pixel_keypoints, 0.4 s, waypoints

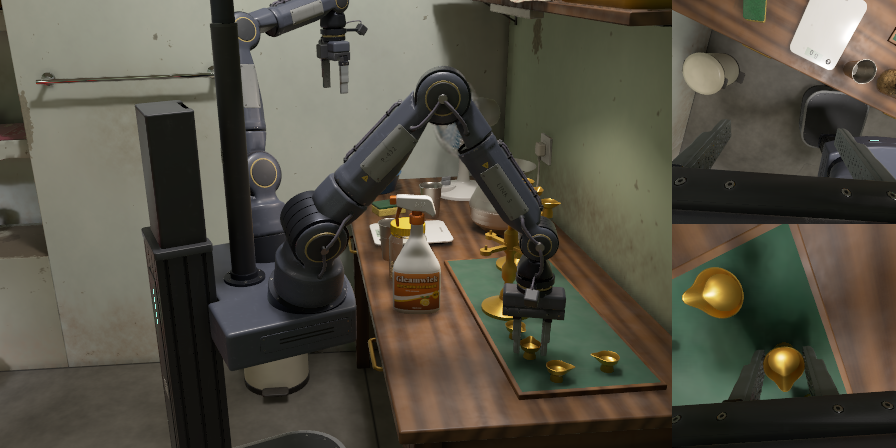R 372 235 1352, 3 94 34, -97 -5 23, 39. L -2 -375 1920, 3 94 34, 39 30 -87, 110. Base. Camera 727, -3 -94 -34

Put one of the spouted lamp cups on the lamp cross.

R692534497699618506676623488 L497226500508298500489289500 B500500500
